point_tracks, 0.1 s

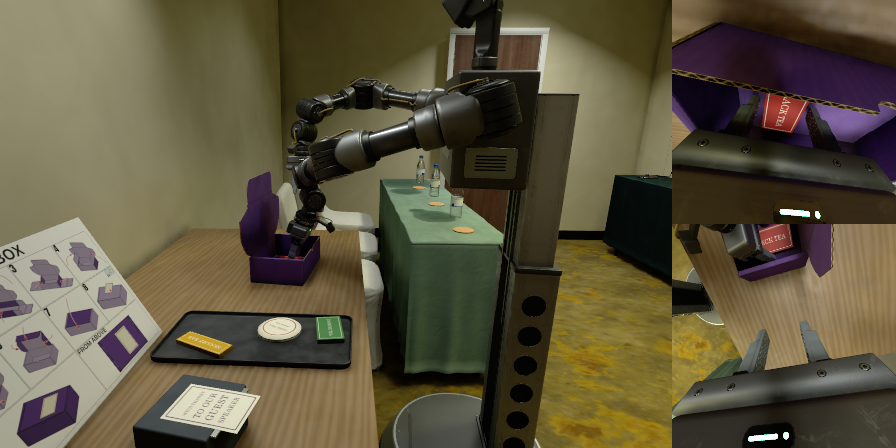R -120 -119 1481, -3 100 0, -99 -3 17, 44. L -138 107 1344, -31 90 30, -17 26 -95, 65. Base. Camera 1299, 1 -97 -26
0: (302.4, 155.9, 1.480)
1: (310.2, 189.7, 1.475)
2: (292.8, 189.4, 1.486)
10: (303.1, 222.7, 1.308)
11: (288.7, 260.6, 1.304)
12: (295.8, 251.8, 1.385)
base: (0.000, 0.000, 0.000)

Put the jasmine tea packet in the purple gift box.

10: (302.9, 223.0, 1.305)
11: (288.4, 261.0, 1.301)
12: (295.6, 252.1, 1.382)
